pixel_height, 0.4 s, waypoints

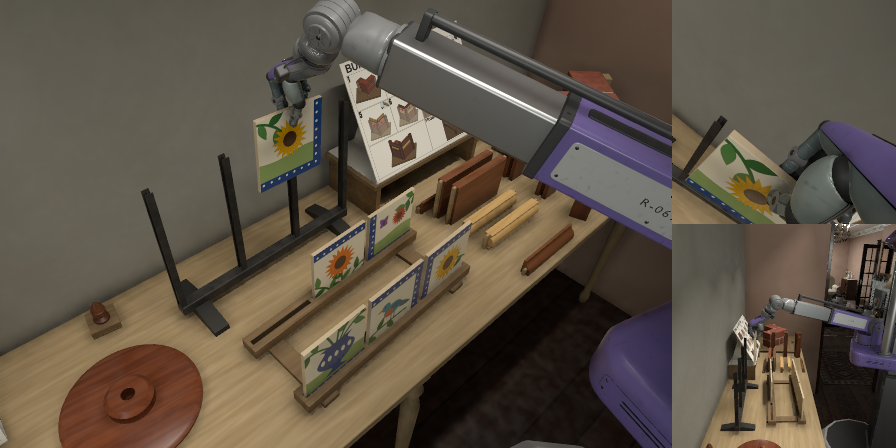R -83 477 806, 3 100 2, -66 0 75, 3, tips 15 37 122, 23 55 121, 8 56 123, -8 29 71, -16 29 63. Base. Camera 904, 0 68 74, 100 0 0

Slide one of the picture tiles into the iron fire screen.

R309050510500498500497t504526487i498488496m497487493r500500498l501500502
